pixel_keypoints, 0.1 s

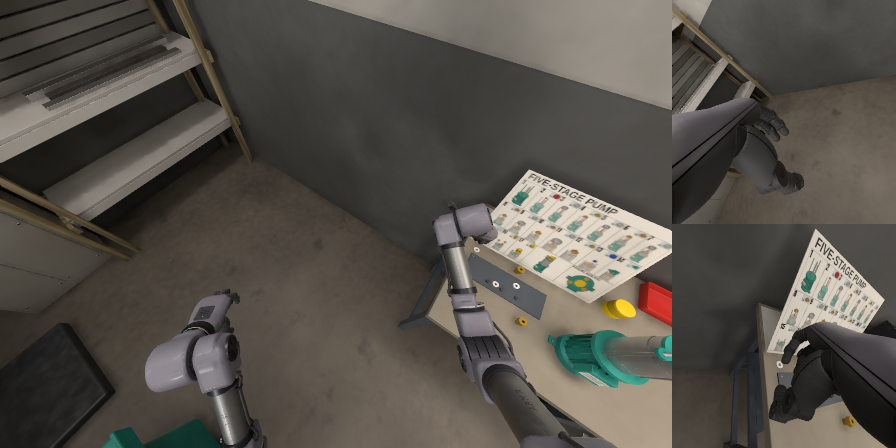R 442 42 763, -1 49 87, 94 -30 18, 18, tips 15 22 108, 23 68 109, 5 43 74, -11 40 66, -27 37 59. L -286 251 615, -5 51 86, 12 86 -50, 59, tips 15 -10 125, 24 -84 126, 5 -84 125, -14 -85 122, -36 -84 109. Base. Camera 1574, 0 -49 -87

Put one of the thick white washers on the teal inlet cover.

R655499533631525531638523526t500503500i500499500m500500500r500500500l500500499 L378622500394661496397610503t500500500i500500500m500500500r500500500l500500500 B500500500
